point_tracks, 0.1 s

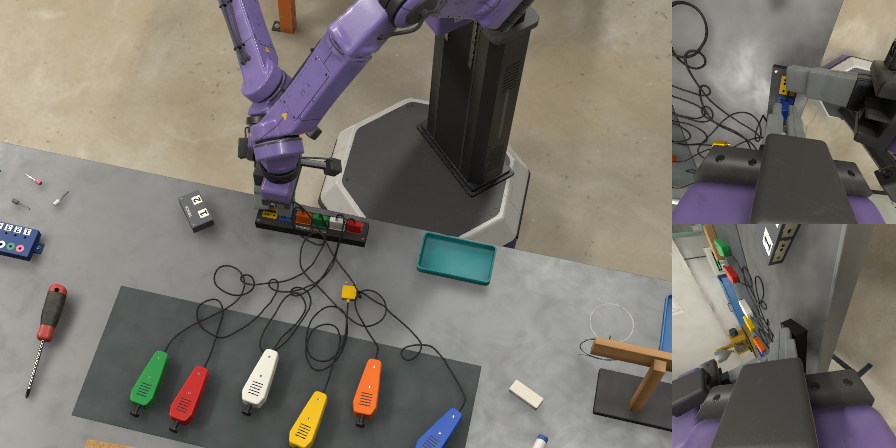R -132 -38 2002, -5 100 2, 5 -1 100, 0. L -89 -32 1974, 3 49 87, 22 -85 48, 9. Camera 1755, -2 -49 -87
0: (264.2, 134.7, 2.000)
1: (260.5, 201.8, 1.992)
2: (261.8, 201.8, 2.012)
10: (280.1, 168.5, 1.870)
11: (286.8, 198.1, 1.981)
12: (282.8, 211.9, 1.967)

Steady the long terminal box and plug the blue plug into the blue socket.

0: (264.2, 135.6, 2.001)
1: (260.5, 202.7, 1.994)
2: (261.8, 202.6, 2.014)
10: (278.2, 174.4, 1.864)
11: (284.4, 206.0, 1.973)
12: (281.6, 215.6, 1.964)
